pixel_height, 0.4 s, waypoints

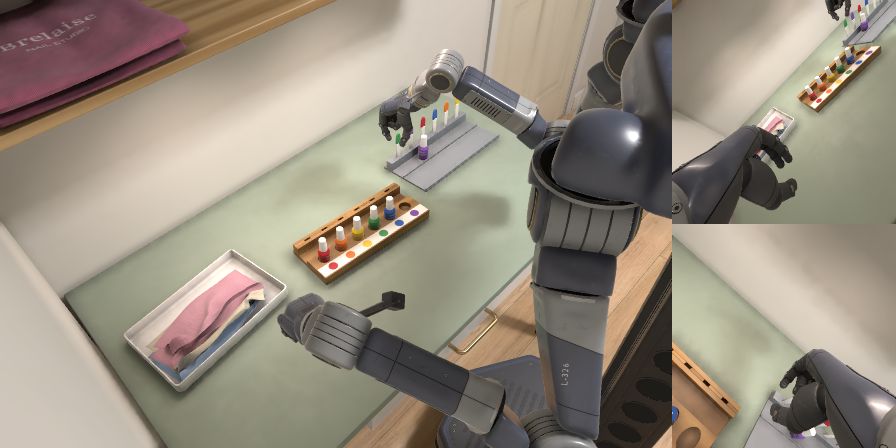R 83 739 1032, -1 100 0, -75 -1 66, 13, tips 15 27 124, 16 67 125, 6 43 74, -10 40 66, -21 39 60. L -92 737 475, -4 100 8, 47 9 -88, 21, tips 15 -28 124, 23 -65 125, 6 -65 125, -10 -40 66, -21 -39 59. Base. Camera 895, -6 70 71, 100 8 0

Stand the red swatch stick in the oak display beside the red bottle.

R419108146500509500500t500500500i500500500m500500500r500500499l500500500 L318338158500500500501t500500500i500499500m500499500r500500500l501500499 B500500500
